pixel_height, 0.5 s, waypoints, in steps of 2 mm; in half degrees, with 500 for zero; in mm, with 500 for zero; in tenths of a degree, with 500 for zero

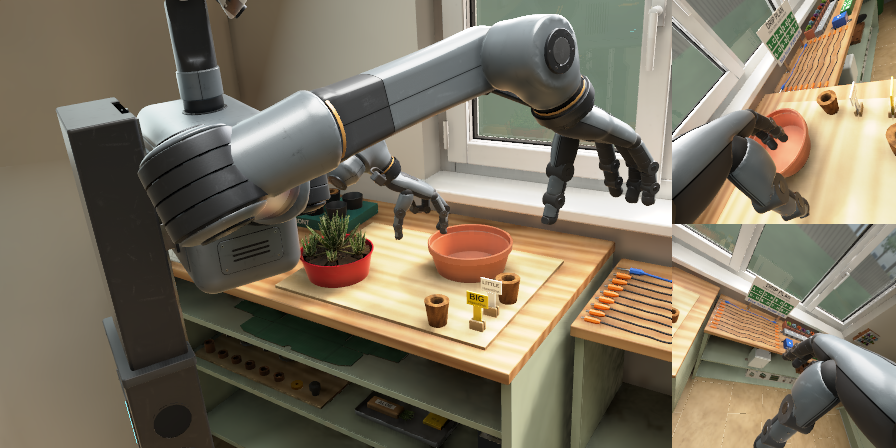R 272 316 745, 0 100 0, 90 0 44, 96, tips 17 -13 122, 29 106 123, 6 107 125, -18 107 121. L 121 577 1297, 0 100 -1, -98 -1 -20, 78, tips 17 1 124, 28 -94 125, 6 -94 125, -13 -40 66. Base. Camera 1520, -4 39 92, 99 10 0

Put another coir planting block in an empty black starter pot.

R588200602500500500500t500500500i500500500m500500500r500500500 L435273459501498500500t500500500i500500500m500500500r500500500 B500500500
